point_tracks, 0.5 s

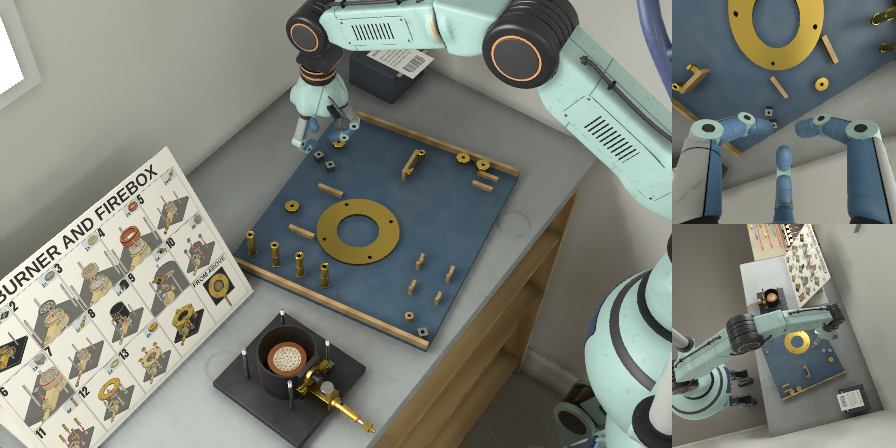R -28 -149 1521, 0 62 78, -100 -6 5, 28, tips 0 -22 133, 19 11 133, -19 11 133. Base. Camera 1229, 0 -62 -78
0: (317.7, 87.0, 1.427)
1: (332.7, 138.6, 1.520)
2: (305.4, 137.2, 1.522)
3: (0.000, -0.022, 0.133)
4: (0.019, 0.011, 0.133)
5: (-0.019, 0.011, 0.133)
base: (0.000, 0.000, 0.000)

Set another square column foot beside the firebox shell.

0: (317.6, 90.2, 1.518)
1: (331.6, 139.2, 1.610)
2: (306.0, 136.2, 1.615)
4: (0.019, 0.012, 0.132)
